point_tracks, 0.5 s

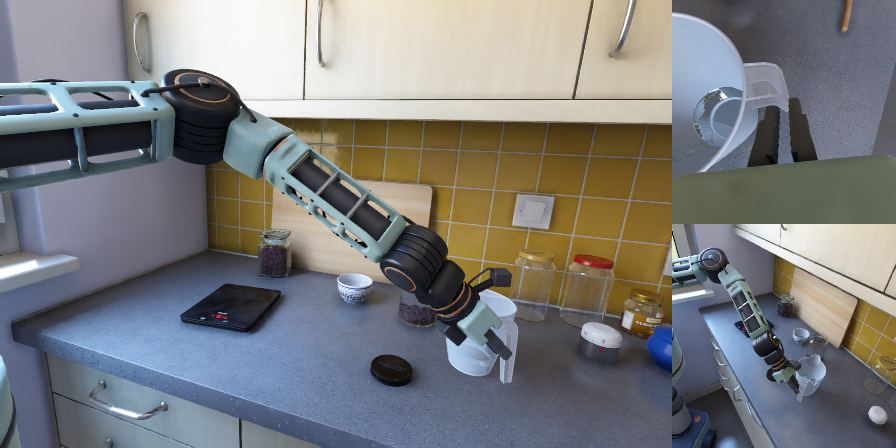R 271 210 512, 69 69 21, 19 10 -98, 10. Camera 374, 5 -98 -21
0: (459.4, 307.1, 0.487)
1: (498.9, 350.8, 0.527)
2: (512.3, 360.3, 0.497)

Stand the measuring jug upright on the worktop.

0: (460.6, 307.5, 0.486)
1: (497.5, 350.0, 0.531)
2: (516.6, 363.3, 0.490)
